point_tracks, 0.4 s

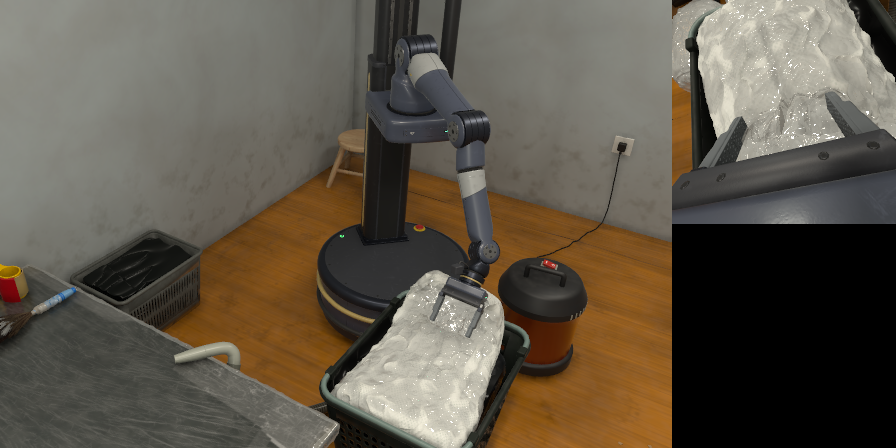R 312 274 1707, -44 89 -14, -81 -32 48, 96. Camera 1229, 2 -86 -52
0: (467.8, 284.2, 1.724)
1: (469.5, 332.8, 1.679)
2: (430.9, 315.7, 1.735)

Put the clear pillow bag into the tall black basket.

0: (472.6, 263.8, 1.699)
1: (479.0, 314.6, 1.670)
2: (435.3, 296.3, 1.733)
